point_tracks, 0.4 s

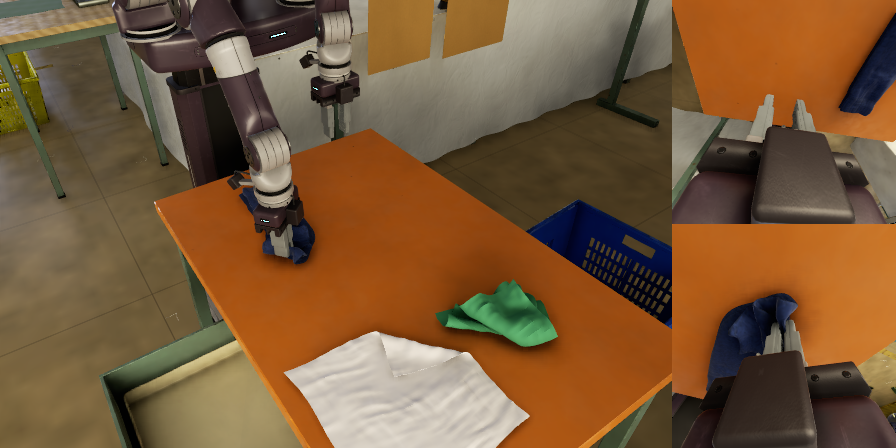R -101 45 1017, 6 76 65, -34 63 -70, 8. L 1 -214 1174, 2 78 62, -84 35 -41, 30. Base. Camera 1481, -3 -79 -62
0: (274.5, 197.6, 0.938)
1: (285.6, 241.7, 1.026)
2: (279.8, 251.1, 1.007)
10: (334.0, 76.1, 1.100)
11: (326.0, 130.5, 1.164)
12: (344.6, 124.3, 1.185)
base: (0.000, 0.000, 0.000)

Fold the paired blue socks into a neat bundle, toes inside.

0: (274.3, 187.1, 0.938)
1: (283.5, 233.7, 1.024)
2: (278.6, 241.9, 1.005)
10: (334.1, 76.5, 1.099)
11: (326.1, 130.9, 1.163)
12: (344.7, 124.7, 1.184)
